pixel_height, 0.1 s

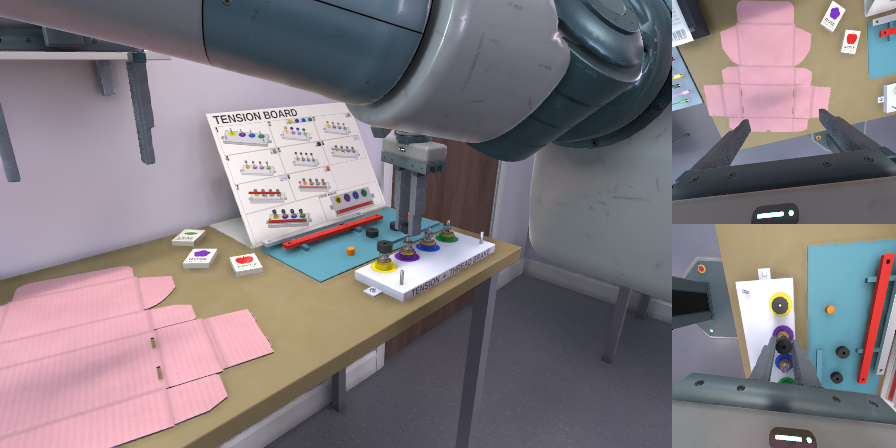R 139 300 792, 0 100 0, -51 0 86, 28. L -292 109 501, 0 100 0, 80 0 60, 128. Base. Camera 380, 0 35 94, 100 0 0

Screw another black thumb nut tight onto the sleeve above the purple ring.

R407226077500491500472 L083160271500500500500 B500500500
